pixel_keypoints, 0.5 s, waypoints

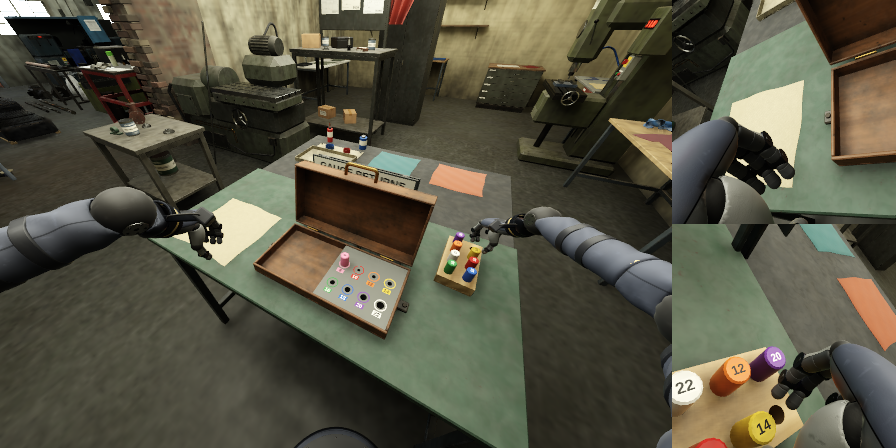R 494 70 768, 0 75 67, -8 -66 74, 39, tips 15 20 124, 24 74 125, 6 74 125, -10 41 66, -21 39 59. L -301 56 545, 0 74 67, 0 67 -74, 34, tips 15 -22 124, 21 -72 125, 4 -71 125, -13 -73 122, -28 -74 109. Base. Head 0 42. Camera 681, 0 -74 -67

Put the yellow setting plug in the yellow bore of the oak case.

R653502536643551528632529536t500500500i500501500r500500500l500500500 Lt500500501m500500500r500500500l500500500 B500500500 E501500
